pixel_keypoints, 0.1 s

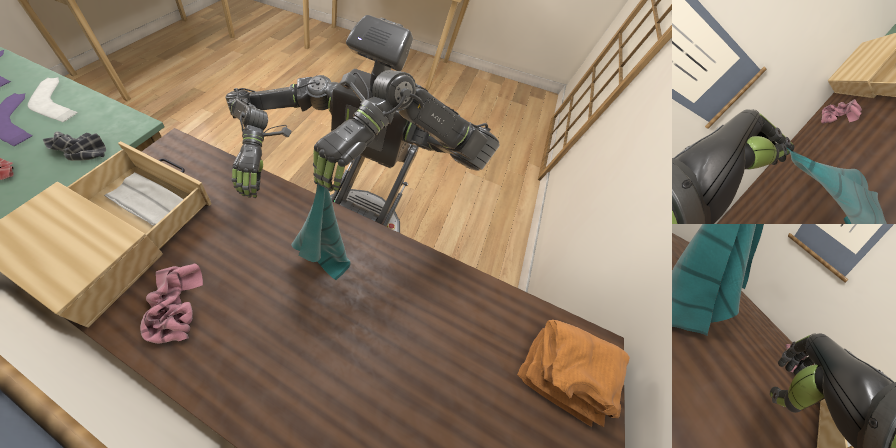R -257 -106 946, -7 85 51, -5 51 -86, 34, tips 15 22 124, 21 71 125, 4 71 125, -13 72 122, -27 74 109. L -28 -96 639, -28 70 66, 72 -31 62, 0, tips 13 -53 122, 22 -54 127, 3 -45 124, -13 -47 122, -28 -49 109. Base. Camera 886, 5 -56 -83

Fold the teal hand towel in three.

R416394499421443499416455499t500500500i500500500m500500500r500500500 L503358498491431499484434499t508464476i496529486m503510494r500500500l500499500 B495483500
